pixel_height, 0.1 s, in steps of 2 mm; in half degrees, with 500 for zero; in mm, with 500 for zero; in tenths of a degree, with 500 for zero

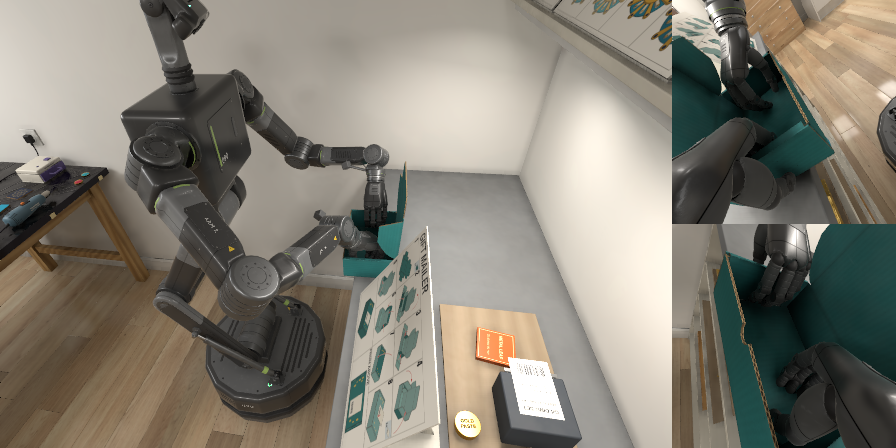R 48 769 754, 0 100 1, 78 -1 63, 28, tips 15 26 124, 21 69 125, 4 69 125, -13 69 121, -27 71 109. L 82 765 929, -1 100 -7, 11 7 99, 5, tips 15 -42 122, 21 -61 124, 4 -62 124, -12 -63 121, -27 -63 109. Base. Camera 1606, -3 64 77, 100 4 0

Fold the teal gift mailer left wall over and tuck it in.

R361261413499500501507t500495502i500503501m500500500r500500500l500500500 L369221419500500500495t500494498i499504499m500503500r500502499l501502500 B500500500
